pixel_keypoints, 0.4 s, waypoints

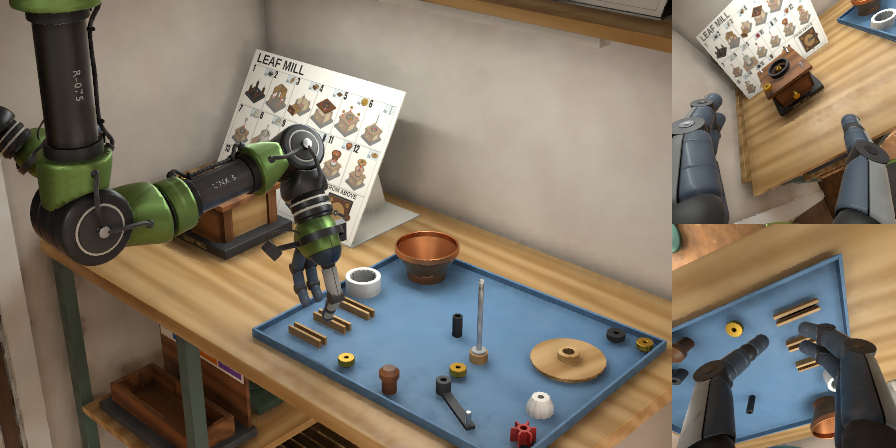R -26 120 1586, 1 87 50, -49 -43 76, 32, tips 0 -26 145, 12 24 146, -12 24 146. L -399 -97 1754, 70 15 70, 30 82 -48, 126, tips 0 75 145, 12 -74 147, -12 -74 147. Base. Camera 880, -3 -90 -44

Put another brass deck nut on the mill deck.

R510571472517687471504661472t500500500i500499500m500499500 L201392500273465500256362500i500500500m500500500 B500500500
